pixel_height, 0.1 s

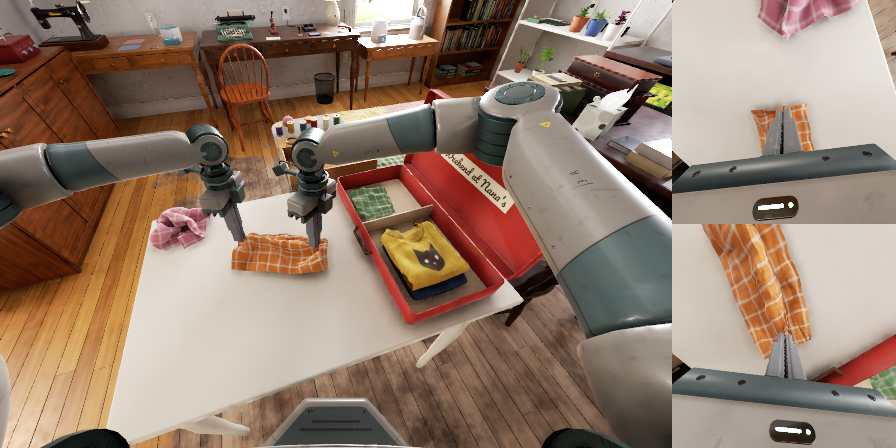R -57 534 414, -3 99 -13, 54 12 83, 2. L -265 537 436, 0 99 -12, 10 12 99, 2. Base. Head 0 48. Camera 589, 0 75 67, 100 0 0

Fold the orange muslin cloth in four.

R315242039502510499498 L241236037502500500498 B500500500
